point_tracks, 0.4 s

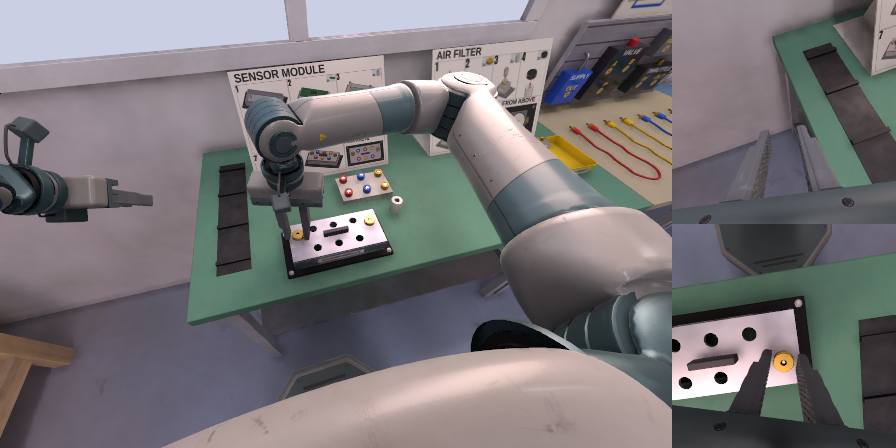R -89 21 555, 0 60 80, -100 -3 2, 32. L -434 -50 527, -3 -2 100, 100 -5 3, 34. Camera 1374, 0 -60 -80
0: (288.3, 195.9, 0.459)
1: (307.7, 232.4, 0.554)
2: (284.9, 231.6, 0.555)
10: (78.0, 194.3, 0.407)
11: (147.6, 199.3, 0.527)
12: (122.3, 200.3, 0.526)

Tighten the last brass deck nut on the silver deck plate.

0: (288.2, 196.3, 0.458)
1: (303.7, 224.7, 0.567)
2: (288.2, 239.9, 0.542)
10: (78.0, 194.5, 0.407)
11: (147.6, 199.4, 0.528)
12: (122.3, 200.5, 0.526)
